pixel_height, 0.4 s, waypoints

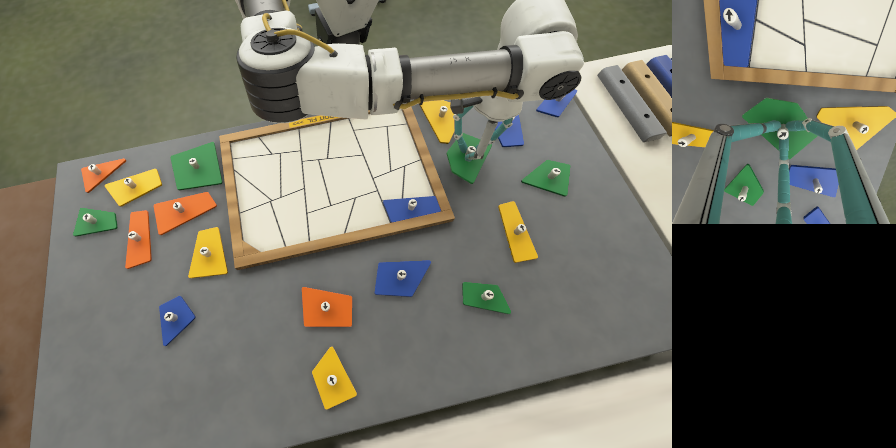R 262 645 430, 0 100 0, 23 0 97, 10, tips 0 -12 199, 8 5 199, -11 6 199. Base. Camera 700, -3 92 38, 100 4 0

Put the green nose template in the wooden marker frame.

R411165073500471500490t500505498i493496497m507496497 B500500500
